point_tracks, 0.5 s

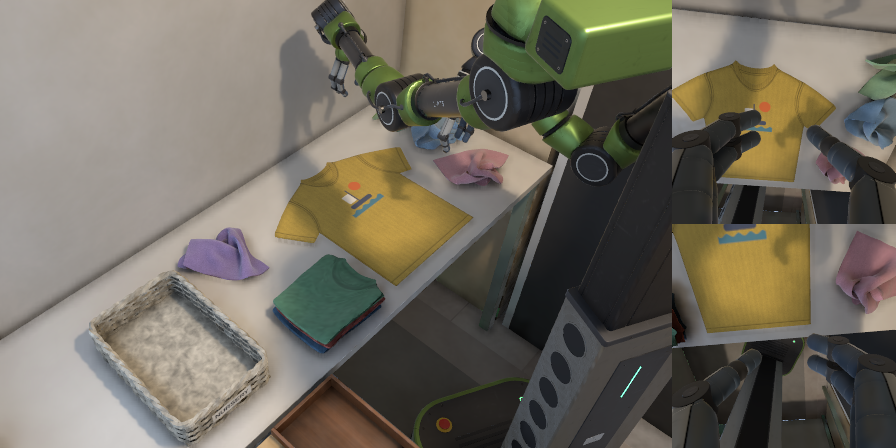R 284 -200 1522, -1 70 72, 68 -52 51, 45, tips 0 -31 145, 12 30 147, -12 30 147. L 37 -369 1684, -1 70 71, 69 -52 51, 44, tips 0 31 146, 12 -30 146, -12 -30 146. Base. Camera 2050, 1 -70 -72
0: (461.0, 97.6, 1.436)
1: (445.5, 145.7, 1.505)
2: (461.3, 133.6, 1.539)
3: (0.000, -0.031, 0.145)
4: (0.012, 0.030, 0.147)
5: (-0.012, 0.030, 0.147)
10: (350.0, 43.2, 1.598)
11: (356.9, 79.1, 1.700)
12: (340.6, 88.9, 1.667)
13: (0.000, 0.031, 0.146)
14: (0.012, -0.030, 0.146)
15: (-0.012, -0.030, 0.146)
base: (0.000, 0.000, 0.000)

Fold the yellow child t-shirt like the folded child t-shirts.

0: (456.9, 119.1, 1.479)
1: (442.0, 164.9, 1.548)
2: (457.5, 152.7, 1.582)
3: (0.000, -0.031, 0.146)
4: (0.012, 0.031, 0.147)
5: (-0.012, 0.031, 0.147)
10: (349.2, 63.9, 1.641)
11: (356.0, 97.7, 1.743)
12: (340.1, 107.6, 1.710)
14: (0.012, -0.029, 0.146)
15: (-0.012, -0.029, 0.146)
